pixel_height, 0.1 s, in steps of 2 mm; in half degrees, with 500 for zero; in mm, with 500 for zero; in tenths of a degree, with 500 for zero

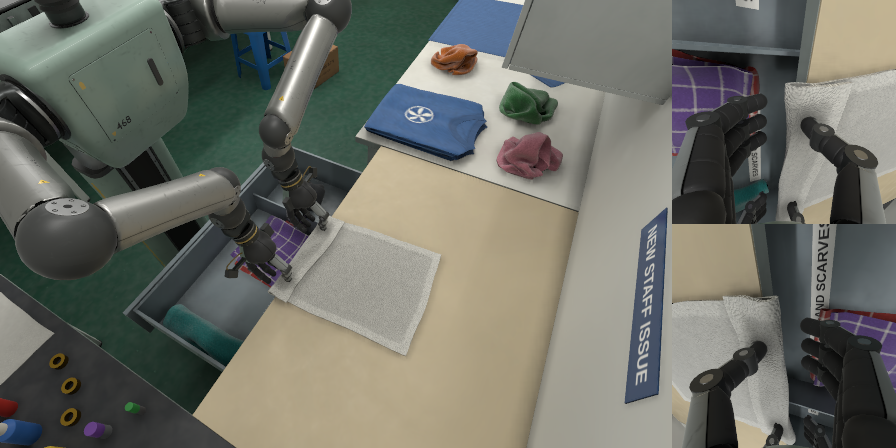R -180 800 427, 32 93 -15, -81 35 46, 36, tips 0 -27 145, 23 25 147, 0 26 147, -23 26 147. L -96 800 581, 28 94 -18, 82 -33 -46, 35, tips 0 27 145, 23 -26 147, 0 -26 147, -23 -26 147. Base. Camera 1592, -4 81 59, 100 4 0

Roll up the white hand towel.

R279274394495500490499t500500501i500500500m500499500r500500500 L314224394494500490501t500501501i500501500m500501500r500501500 B500500500
